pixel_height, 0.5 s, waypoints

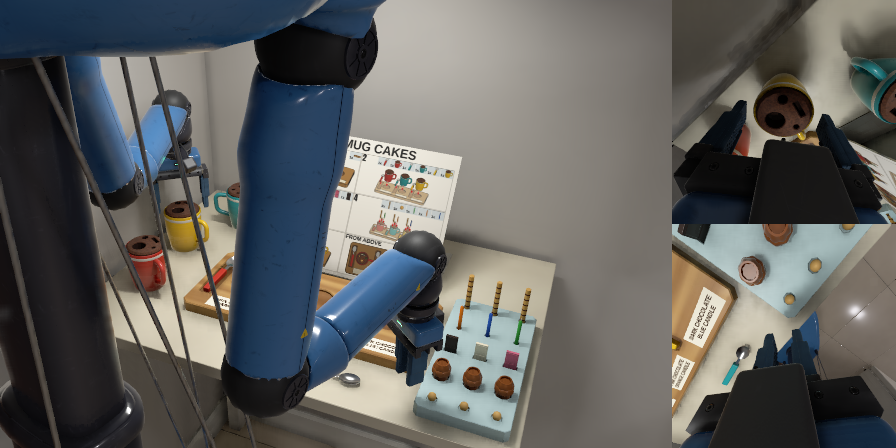R 139 755 817, 2 100 1, 44 0 -90, 22. L -325 733 1315, 0 100 0, 95 0 32, 94. Base. Camera 843, 1 51 86, 100 -3 0

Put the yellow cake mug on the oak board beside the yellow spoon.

R409370088500500500500 L182218070500500500500 B500500500
